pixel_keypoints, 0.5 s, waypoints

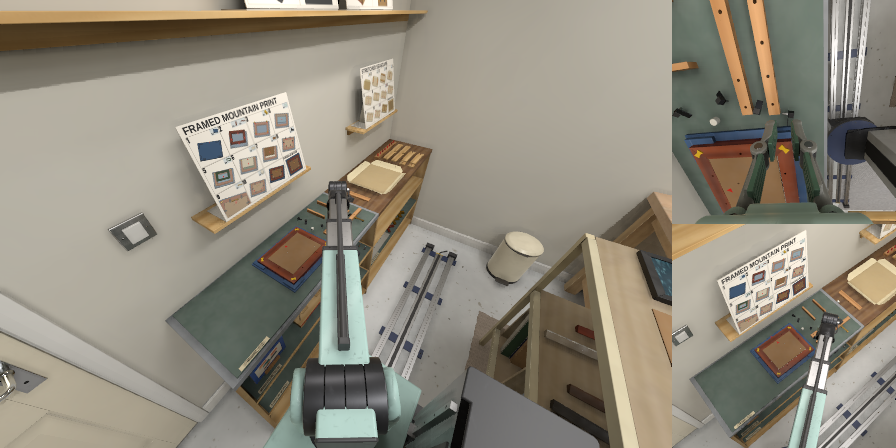R 3 20 1095, -1 67 74, 78 47 -42, 18. Base. Head -56 42. Camera 841, 0 -74 -67

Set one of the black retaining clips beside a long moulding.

R505484488498509484505508506 B500500500
